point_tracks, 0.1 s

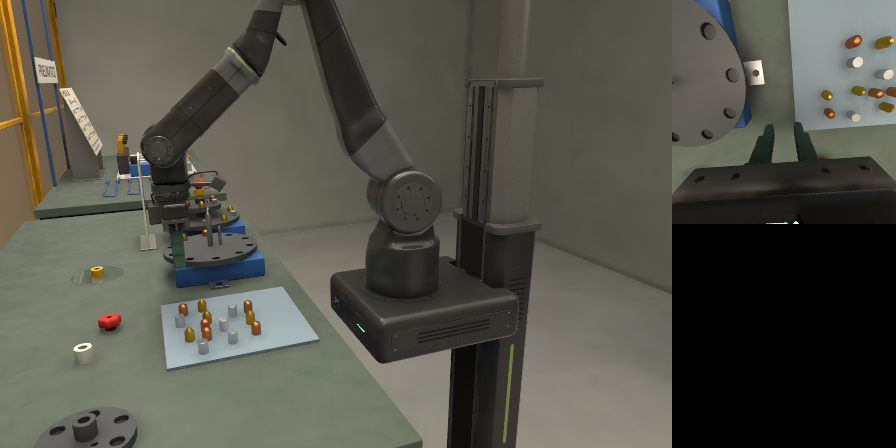R -303 68 992, 2 96 28, 35 26 -90, 26. Base. Camera 417, -2 -96 -27
0: (171.4, 197.5, 0.958)
1: (177.2, 254.4, 1.013)
2: (178.9, 262.0, 0.971)
base: (0.000, 0.000, 0.000)

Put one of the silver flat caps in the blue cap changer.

0: (170.1, 207.7, 0.910)
1: (176.2, 267.1, 0.963)
2: (177.9, 275.4, 0.921)
